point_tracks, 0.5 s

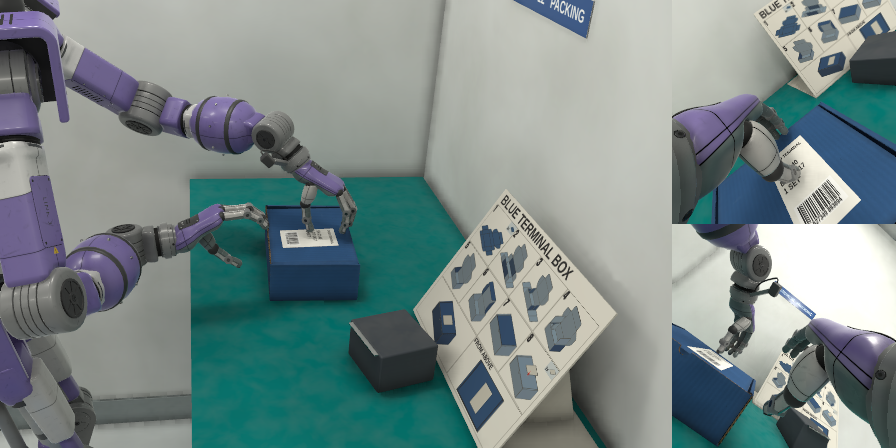R -165 32 1446, 81 42 41, 53 -83 -19, 80, tips 15 -1 125, 21 94 126, 4 94 125, -13 95 121. L -20 5 1586, 2 94 34, -99 -2 12, 52, tips 15 -13 125, 21 -80 125, 4 -81 125, -12 -81 121. Base. Camera 1646, 6 -89 -45
0: (190.8, 212.6, 1.397)
1: (234.0, 261.7, 1.455)
2: (260.9, 218.1, 1.436)
3: (0.015, -0.001, 0.125)
4: (0.021, 0.094, 0.126)
5: (0.004, 0.094, 0.125)
6: (-0.013, 0.095, 0.121)
10: (323.8, 169.3, 1.545)
11: (308.2, 225.0, 1.591)
12: (342.9, 225.6, 1.582)
13: (0.015, -0.013, 0.125)
14: (0.021, -0.080, 0.125)
15: (0.004, -0.081, 0.125)
16: (-0.012, -0.081, 0.121)
base: (0.000, 0.000, 0.000)

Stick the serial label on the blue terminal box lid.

0: (200.0, 224.6, 1.330)
1: (237.0, 277.3, 1.398)
2: (270.0, 234.5, 1.385)
6: (-0.013, 0.094, 0.121)
10: (321.6, 176.7, 1.552)
11: (307.2, 232.4, 1.597)
12: (341.7, 232.0, 1.590)
13: (0.015, -0.014, 0.125)
14: (0.021, -0.079, 0.126)
15: (0.004, -0.081, 0.124)
